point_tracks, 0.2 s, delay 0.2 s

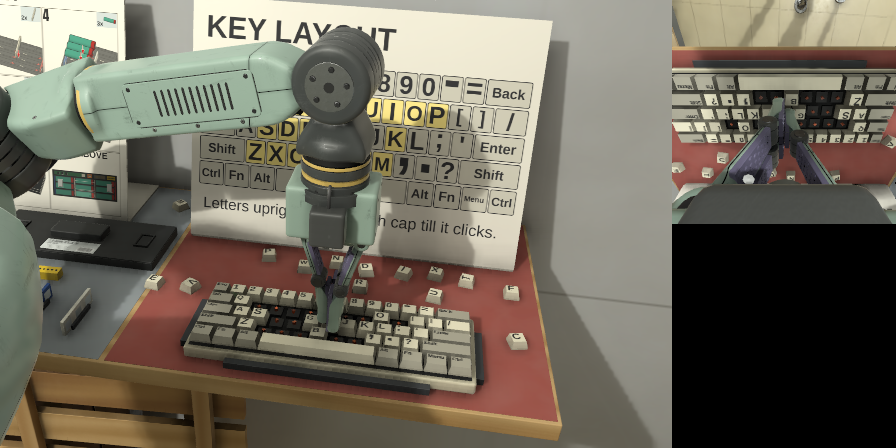R -6 85 699, -4 86 50, -99 -11 11, 0. Camera 474, 4 -86 -50
0: (333.3, 203.7, 0.639)
1: (338.8, 306.9, 0.698)
2: (319.7, 304.5, 0.700)

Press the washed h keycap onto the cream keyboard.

0: (333.0, 213.5, 0.645)
1: (338.7, 315.0, 0.704)
2: (319.7, 312.7, 0.706)
